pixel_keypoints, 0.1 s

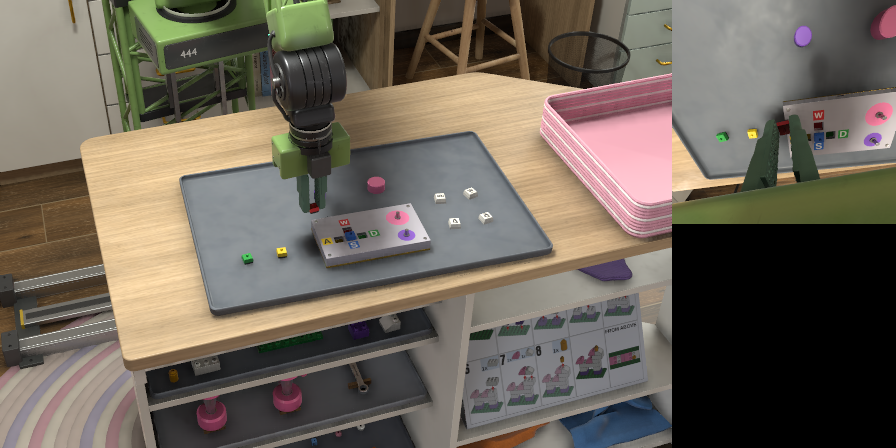R -38 -24 1538, 0 78 63, 93 -24 29, 15. Base. Camera 1004, 0 -78 -63

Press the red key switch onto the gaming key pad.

R501394497495489499508485496 B500500500
